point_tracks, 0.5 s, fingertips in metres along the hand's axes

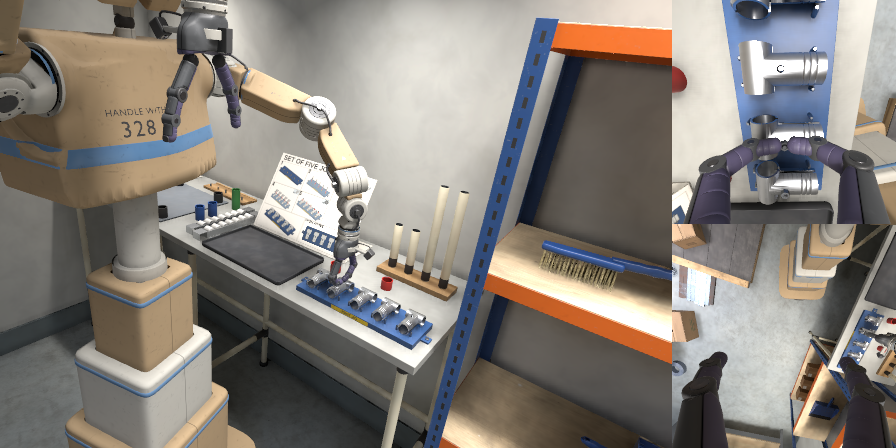R -191 -146 624, -11 91 39, 39 -32 86, 126, tips 0 -74 146, 0 74 147. L 16 169 1205, -11 91 40, -58 26 -77, 5, tips 0 12 130, 0 -10 130. Base. Camera 670, 10 -92 -39
0: (204.1, 35.2, 0.577)
1: (169.4, 130.5, 0.561)
2: (234.5, 118.4, 0.687)
3 thumb: (0.000, -0.074, 0.146)
4 index: (0.000, 0.074, 0.147)
10: (345.8, 244.9, 1.157)
11: (338.2, 284.2, 1.195)
12: (343.3, 280.9, 1.214)
13 thumb: (0.000, 0.012, 0.130)
14 index: (0.000, -0.010, 0.130)
base: (0.000, 0.000, 0.000)

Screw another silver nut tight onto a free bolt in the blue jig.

0: (204.2, 35.2, 0.577)
1: (169.4, 130.5, 0.561)
2: (234.6, 118.4, 0.687)
10: (345.6, 244.1, 1.158)
11: (342.9, 285.2, 1.189)
12: (338.1, 278.7, 1.219)
13 thumb: (0.000, 0.017, 0.130)
14 index: (0.000, -0.016, 0.130)
